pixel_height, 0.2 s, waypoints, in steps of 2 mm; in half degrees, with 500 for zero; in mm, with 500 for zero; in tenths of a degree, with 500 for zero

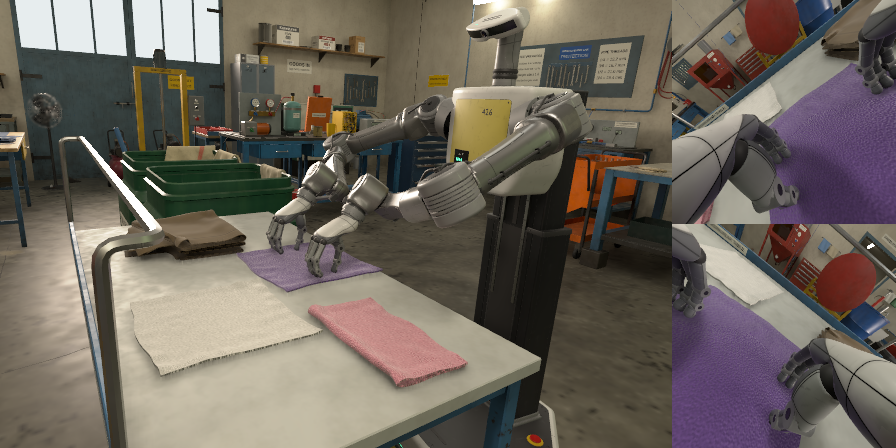R -123 418 1245, -2 100 -1, -83 -2 -55, 40, tips 14 23 134, 25 80 136, 6 79 135, -11 80 132. L -13 417 1082, -4 100 -2, 83 4 55, 41, tips 14 -22 134, 25 -79 135, 6 -80 136, -11 -79 132. Base. Camera 1236, 1 26 96, 100 -4 0

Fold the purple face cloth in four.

R287248407500500499498t500503500i500497500m500499500r500496500 L323269408500500500499t500500500i500501500m500501500r500503500 B500501500
